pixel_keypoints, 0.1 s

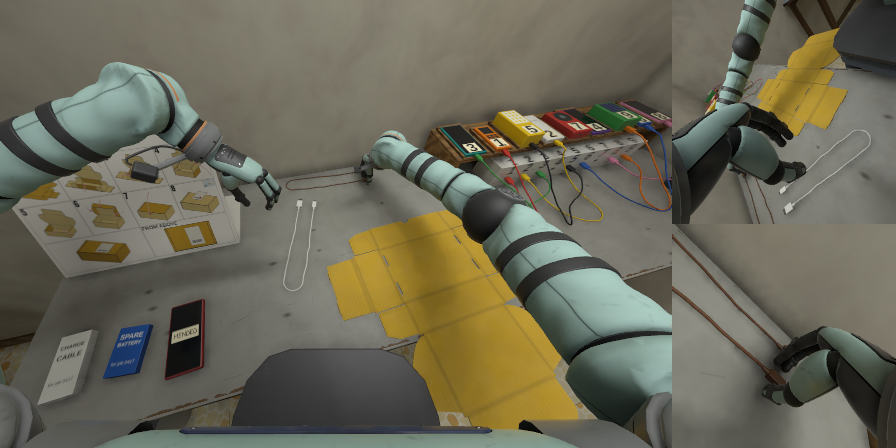R 103 -156 756, 0 59 81, -18 -80 58, 26, tips 13 20 105, 20 58 106, 5 59 105. L -149 -41 424, 0 59 81, -100 -3 2, 30, tips 12 -18 104, 20 -61 105, 6 -61 105. Base. Head 0 48. Camera 535, 0 -59 -81

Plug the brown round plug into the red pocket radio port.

R534385503531439499528422507t500500500m500500500 L398384500407465500436467500t500500500i500500500m500500500 B500500500
